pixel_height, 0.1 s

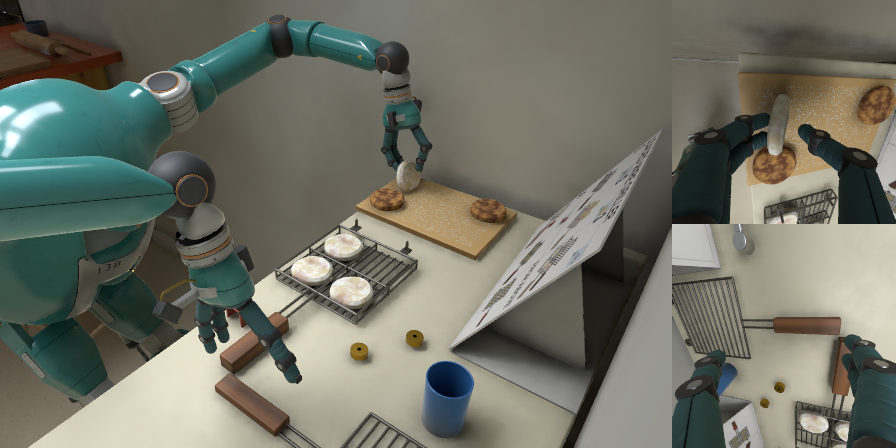R -107 494 445, 24 96 -13, -75 27 61, 126, tips 0 -75 146, 12 74 147, -12 74 147. L 168 536 1043, 21 96 -18, 75 -28 -60, 30, tips 0 24 145, 12 -22 147, -12 -23 147. Base. Camera 608, 0 56 83, 100 0 0

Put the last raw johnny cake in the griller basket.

R249352114t500500500i500500500m500500500 L409168061502500501497t500498500i500500500m500501500 B500500500
